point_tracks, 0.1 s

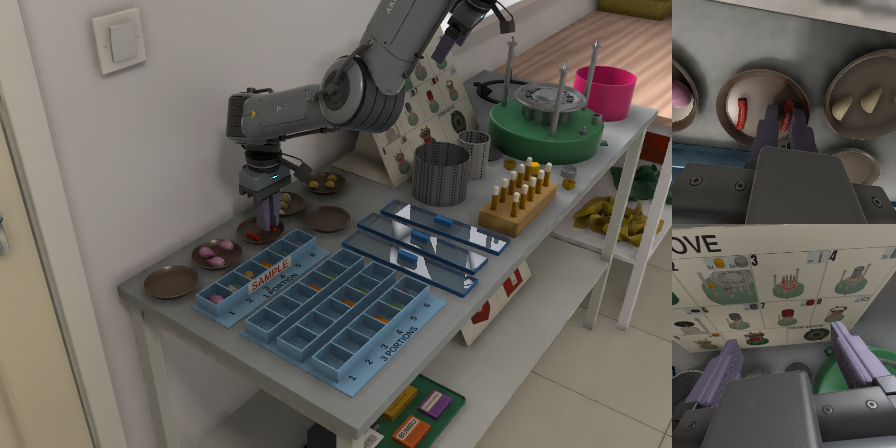R 254 -396 1529, -34 55 76, 53 -55 64, 94. L -135 -6 1351, 0 85 53, 64 -41 65, 15. Base. Camera 739, 0 -84 -53
0: (474.5, 3.6, 1.438)
1: (436.9, 56.4, 1.493)
2: (458.7, 36.7, 1.566)
10: (263.4, 166.0, 1.287)
11: (273.0, 216.3, 1.363)
12: (260.5, 223.6, 1.340)
base: (0.000, 0.000, 0.000)

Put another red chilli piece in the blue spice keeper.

0: (474.3, 3.5, 1.438)
1: (436.7, 56.3, 1.493)
2: (458.5, 36.7, 1.566)
10: (262.3, 166.5, 1.285)
11: (272.0, 216.9, 1.361)
12: (259.4, 224.1, 1.338)
